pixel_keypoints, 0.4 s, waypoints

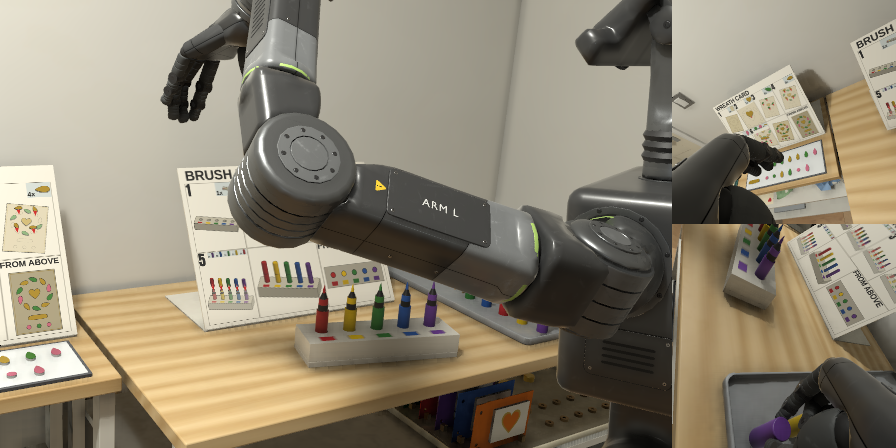R 397 161 1478, -8 96 25, -99 -11 8, 6, tips 15 31 124, 16 61 125, 6 44 71, -10 40 63, -21 39 57. L -141 -133 974, -8 97 25, 81 21 -55, 96, tips 15 12 123, 21 -106 124, 4 -106 125, -13 -107 122, -28 -104 102. Base. Camera 543, 8 -97 -25

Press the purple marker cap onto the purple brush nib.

R712509489707601490697599489t502520493i504481493m500500496r500500496l500500497 L392194500422350500355332500 B500500500
